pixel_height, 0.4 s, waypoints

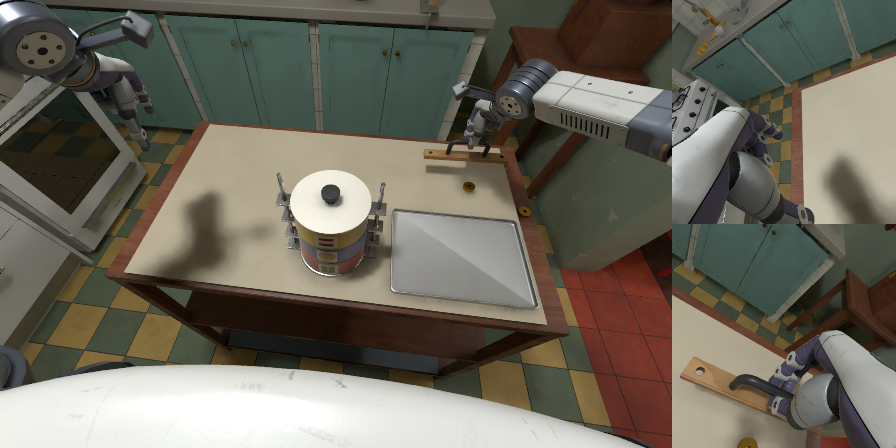R 333 476 569, 0 100 0, 23 0 97, 7, tips 15 34 125, 24 56 126, 6 58 125, -10 43 56, -22 41 51. L -329 318 424, 0 100 0, 28 0 -96, 59, tips 15 4 124, 15 -97 126, 6 -44 74, -10 -40 66, -22 -39 60. Base. Head 7 56. Camera 604, 0 83 56, 100 0 0

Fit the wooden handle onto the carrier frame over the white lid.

R450122228500499502493t503513496i498492498m499495498r500500500l500500500 L144123286500500500501t500500500m500500500r500500500l501500499 E501500
